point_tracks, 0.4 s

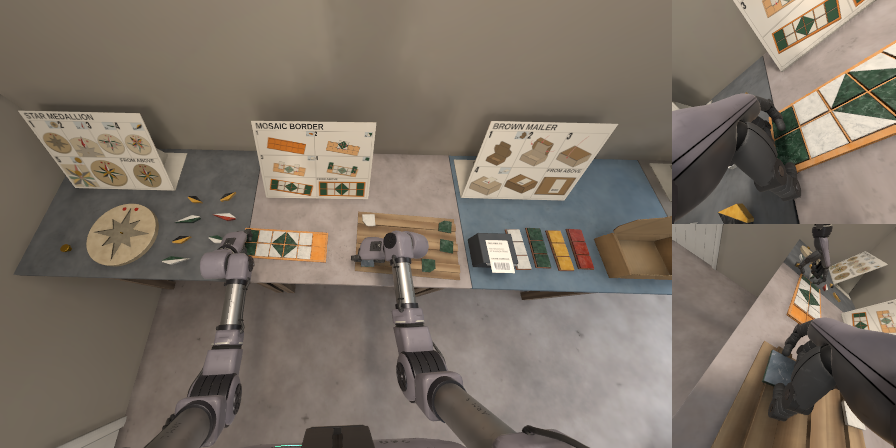R 115 131 876, 0 37 93, -99 -15 6, 26, tips 15 18 109, 23 74 110, 5 44 72, -11 40 64, -27 38 58. L -329 91 896, 0 37 93, 8 92 -37, 32, tips 15 -14 110, 24 -78 111, 5 -43 74, -11 -40 66, -27 -38 60. Base. Head -2 68. Camera 881, 0 -37 -93
0: (370.9, 250.1, 0.765)
1: (372.6, 259.9, 0.875)
2: (360.2, 257.8, 0.878)
3: (0.015, 0.018, 0.109)
4: (0.023, 0.074, 0.110)
5: (0.005, 0.044, 0.072)
6: (-0.011, 0.040, 0.064)
7: (-0.027, 0.038, 0.058)
10: (234.5, 237.1, 0.785)
11: (246.5, 254.1, 0.886)
12: (247.3, 240.8, 0.905)
13: (0.015, -0.014, 0.110)
14: (0.024, -0.078, 0.111)
15: (0.005, -0.043, 0.074)
16: (-0.011, -0.040, 0.066)
17: (-0.027, -0.038, 0.060)
base: (0.000, 0.000, 0.000)
head: (-0.034, 1.187)

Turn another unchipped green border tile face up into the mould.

0: (372.9, 238.7, 0.714)
1: (370.3, 253.9, 0.820)
2: (361.5, 251.7, 0.822)
3: (0.016, 0.026, 0.107)
4: (0.022, 0.067, 0.107)
5: (0.005, 0.044, 0.068)
6: (-0.011, 0.041, 0.061)
7: (-0.027, 0.038, 0.055)
10: (230.0, 234.6, 0.729)
11: (247.3, 249.8, 0.836)
12: (248.5, 235.4, 0.851)
14: (0.023, -0.079, 0.111)
15: (0.005, -0.044, 0.074)
